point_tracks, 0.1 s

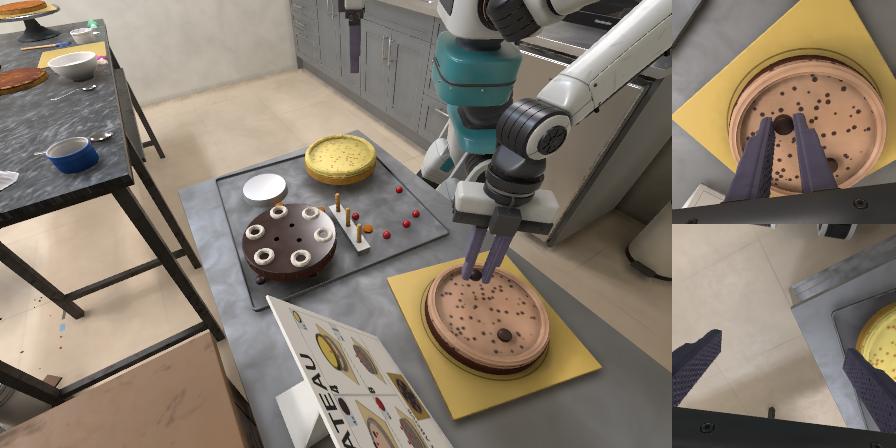R 57 -484 933, 5 70 71, -8 71 -70, 128. L 244 85 551, 2 78 63, 97 15 -21, 21. Base. Camera 545, -5 -70 -71
0: (354.4, 10.6, 0.848)
1: (355.5, 50.2, 0.985)
2: (353.4, 67.9, 0.882)
10: (496.3, 217.4, 0.475)
11: (487.9, 273.8, 0.547)
12: (463.2, 269.5, 0.555)
base: (0.000, 0.000, 0.000)

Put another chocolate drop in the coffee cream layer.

10: (494.0, 222.5, 0.483)
11: (484.9, 277.2, 0.555)
12: (462.9, 273.4, 0.563)
